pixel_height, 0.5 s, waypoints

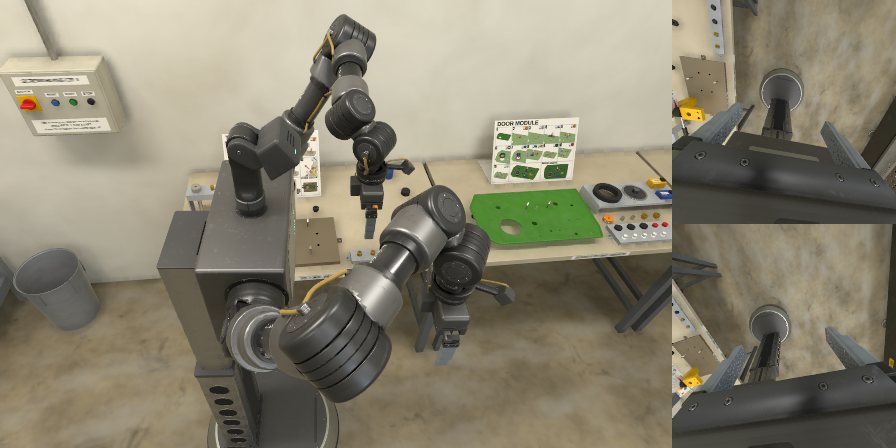R 201 689 416, 0 100 0, 3 0 -100, 110. L 95 724 743, 0 100 0, 3 0 -100, 110. Base. Camera 1341, 2 71 70, 100 -3 0

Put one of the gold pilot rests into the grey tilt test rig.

R436327652500500500500 L367215616500500500500 B633508573
